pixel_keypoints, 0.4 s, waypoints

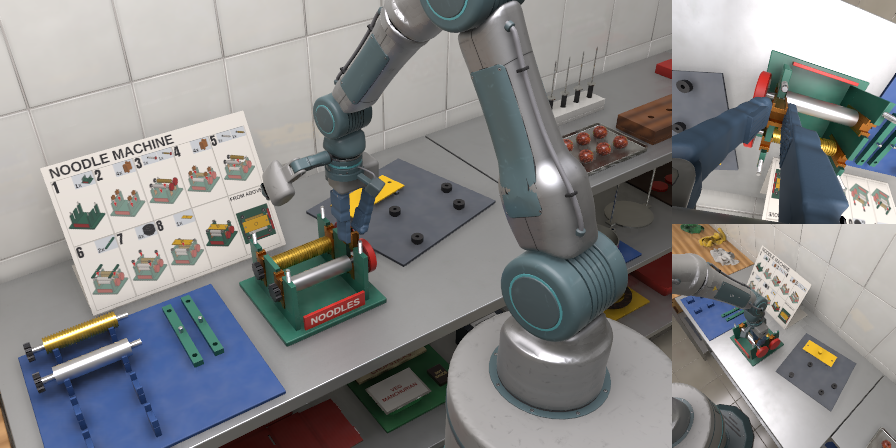R 20 17 1339, 4 82 58, -86 32 -40, 17. Base. Camera 928, -5 -82 -57

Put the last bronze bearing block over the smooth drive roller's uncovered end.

R508433501514512499505517504 B500500500
